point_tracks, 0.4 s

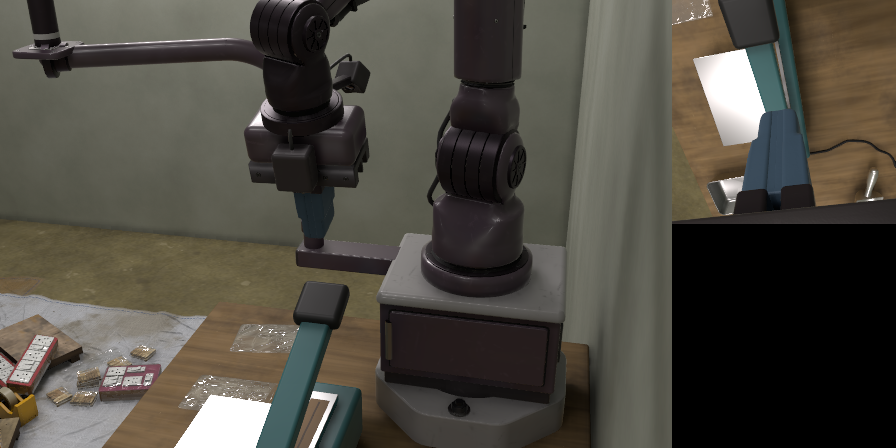R -16 -7 732, 11 81 58, 96 6 -27, 0. Camera 623, -3 -91 -41
0: (299.7, 97.9, 0.662)
1: (307.0, 214.2, 0.734)
2: (327.7, 215.5, 0.729)

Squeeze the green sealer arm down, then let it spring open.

0: (291.9, 160.7, 0.727)
1: (304.1, 252.7, 0.809)
2: (322.8, 254.0, 0.804)
